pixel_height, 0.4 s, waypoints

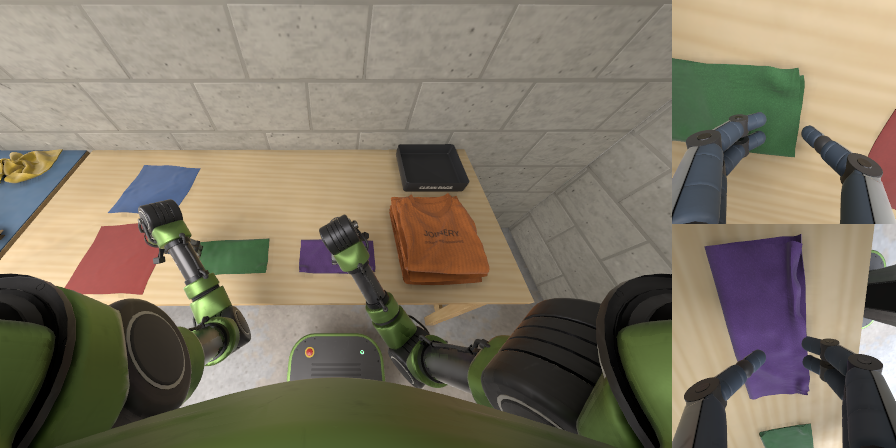R 9 681 316, -1 100 -4, -3 -4 -100, 40, tips 0 -29 146, 12 28 146, -12 28 147. L -508 712 323, 7 100 0, -99 7 -7, 39, tips 0 28 146, 12 -28 147, -12 -27 147. Base. Head 0 58. Camera 771, 0 85 53, 100 0 0

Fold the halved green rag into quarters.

R367215092505498500499t500500500i500500500m500500500 L189254046500500500499t500499500i500500500m500501500 B500500500
